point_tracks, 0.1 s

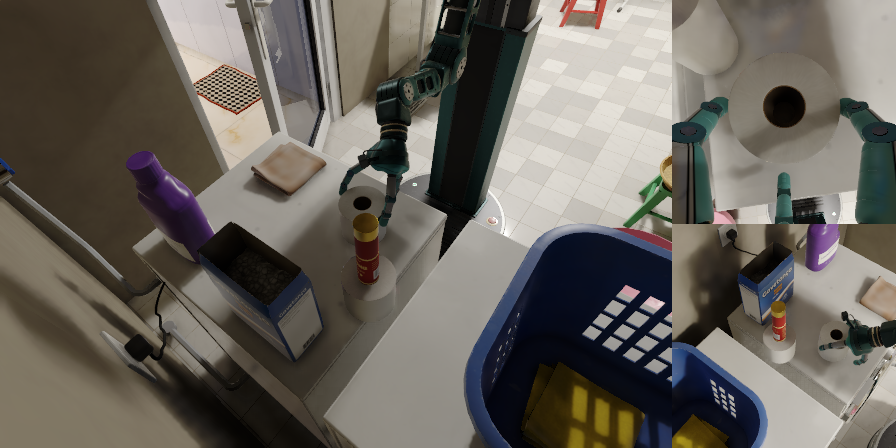R 88 -54 930, -25 80 54, -24 -59 77, 135, tips 0 -77 154, 65 37 153, -66 38 154. Camera 782, -9 -61 -79
0: (388.6, 154.5, 0.865)
1: (383.2, 219.1, 0.870)
2: (362.7, 183.3, 0.989)
3: (0.000, -0.077, 0.154)
4: (0.065, 0.037, 0.153)
5: (-0.066, 0.038, 0.154)

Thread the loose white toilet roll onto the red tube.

0: (388.5, 158.9, 0.875)
1: (382.8, 221.9, 0.882)
2: (363.2, 187.5, 0.997)
3: (0.000, -0.074, 0.154)
4: (0.060, 0.034, 0.154)
5: (-0.062, 0.036, 0.155)
